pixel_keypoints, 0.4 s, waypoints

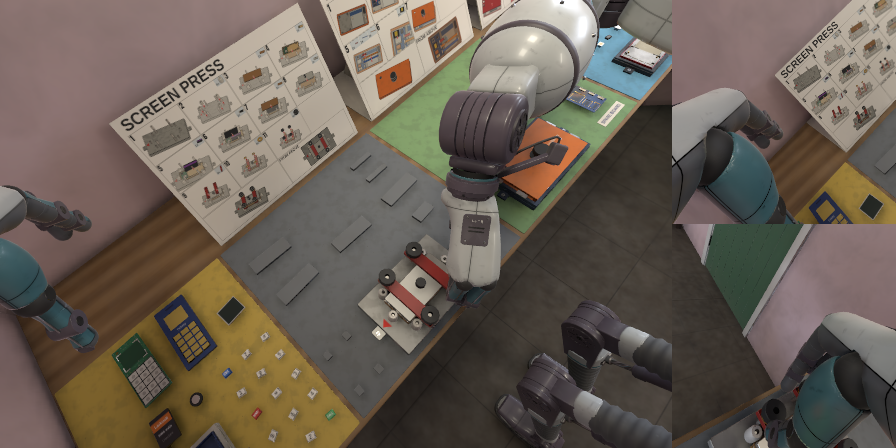R 204 89 563, 10 48 87, -18 87 -45, 21, tips 21 29 153, 22 88 155, 8 54 93. L -280 55 370, 10 47 88, 43 77 -47, 119, tips 21 14 152, 30 -130 154, 6 -130 154. Camera 648, -10 -47 -88

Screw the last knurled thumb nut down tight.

R638544538621567532620605530t500500500i500499500m500500499 L130497499246665499234501500t500500500i500500500m500500500
